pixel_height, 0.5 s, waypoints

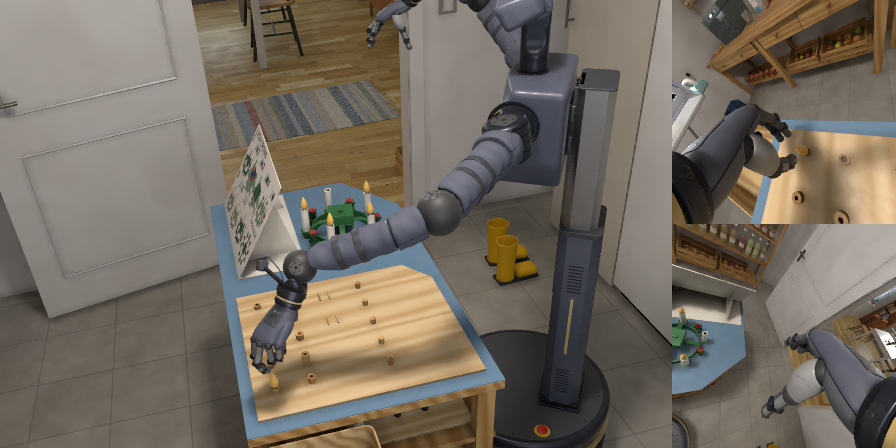R 104 680 2013, 0 100 0, -93 0 36, 96, tips 15 -12 123, 21 106 124, 4 106 125, -13 107 122, -28 104 102. L -224 1065 1133, -1 100 0, 64 1 77, 28, tips 15 -25 124, 23 -68 126, 6 -68 125, -10 -40 66, -22 -39 59. Base. Camera 1161, -4 54 84, 100 8 0

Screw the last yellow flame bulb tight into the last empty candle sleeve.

R389044481 L272376047500500500501t500499500i500501500m500501500r500500500l500500500 B500500500
